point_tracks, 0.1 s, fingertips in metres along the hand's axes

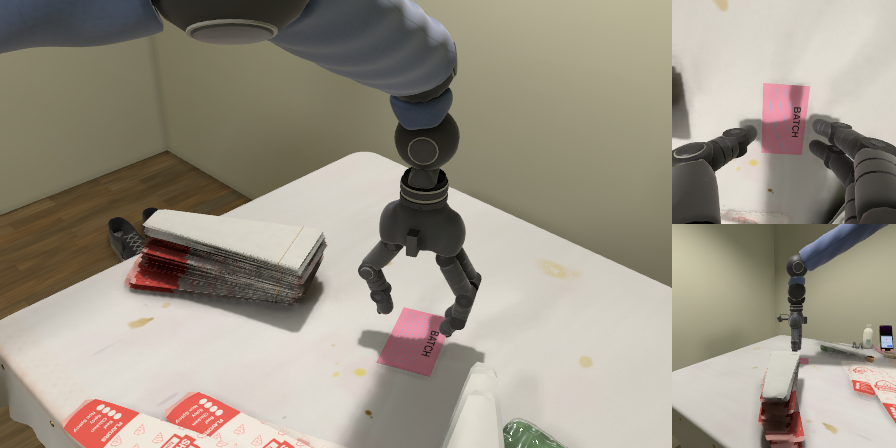R 113 117 1042, 2 84 55, 93 18 -31, 70, tips 0 -47 177, 15 46 178, -15 45 178. Camera 731, 0 -84 -55
0: (420.5, 235.9, 0.976)
1: (385.6, 300.7, 1.056)
2: (448.4, 314.8, 1.028)
3 thumb: (0.000, -0.047, 0.177)
4 index: (0.015, 0.046, 0.178)
5 middle: (-0.015, 0.045, 0.178)

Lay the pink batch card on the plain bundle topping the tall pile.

0: (420.6, 248.6, 0.989)
1: (385.8, 311.4, 1.069)
2: (448.3, 326.2, 1.040)
5 middle: (-0.015, 0.045, 0.179)
